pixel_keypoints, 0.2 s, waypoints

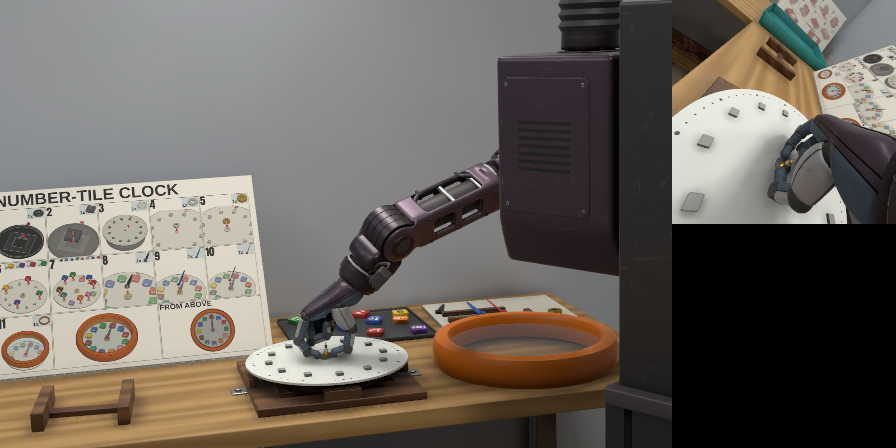R -14 191 1586, 5 99 16, -99 2 15, 7, tips 14 25 90, 16 52 93, 5 38 53, -9 36 47, -18 35 42. Base. Camera 1276, -4 -98 -17

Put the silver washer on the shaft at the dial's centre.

R485576500496699500482699500t500501500i500499500m500500500r500500500l500500500
